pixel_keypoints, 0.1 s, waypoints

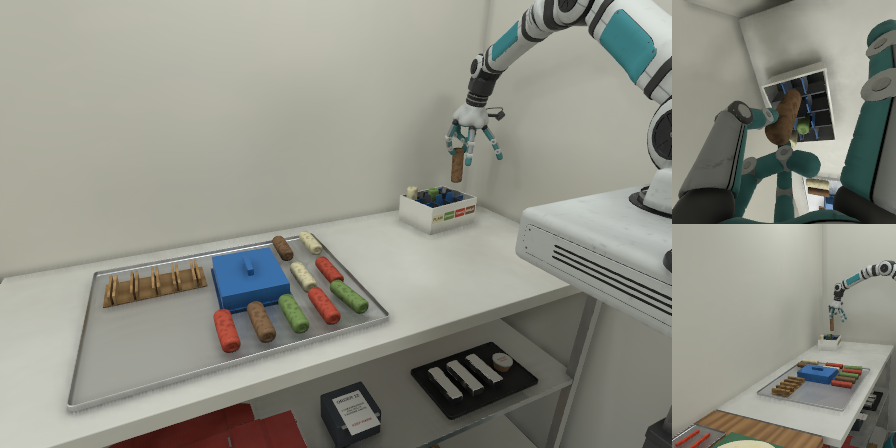R 391 -231 1277, -12 82 56, -66 36 -66, 95, tips 0 -25 147, 111 -36 130, 69 95 129, -13 20 147, 20 6 93. Base. Camera 1375, 0 -92 -39

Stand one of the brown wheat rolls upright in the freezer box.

R634351508629398506614410515t500505498i500500500m500499501r503493497l500500500 B500501500
